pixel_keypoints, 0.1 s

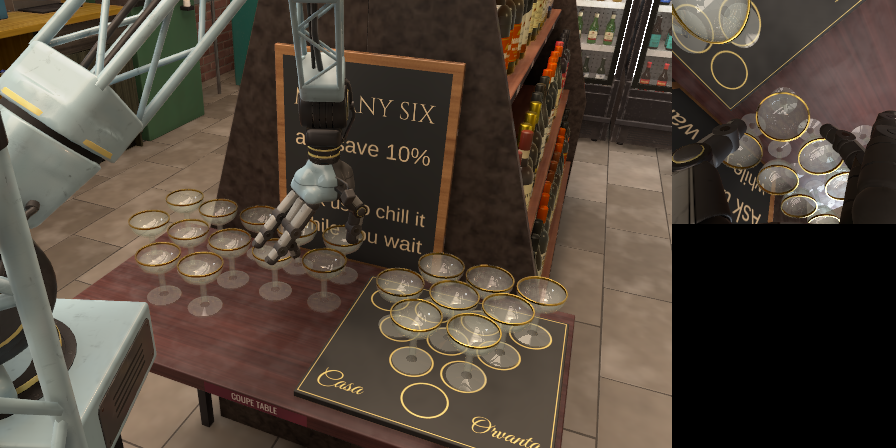R -24 34 1154, -1 88 48, -90 21 -40, 101, tips 0 -64 176, 30 121 160, 0 61 178, -30 125 157. Base. Camera 721, 2 -88 -48

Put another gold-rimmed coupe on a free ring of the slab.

R488452507513523506461542508t500503500i500503497m500496500r500499501 B500500500
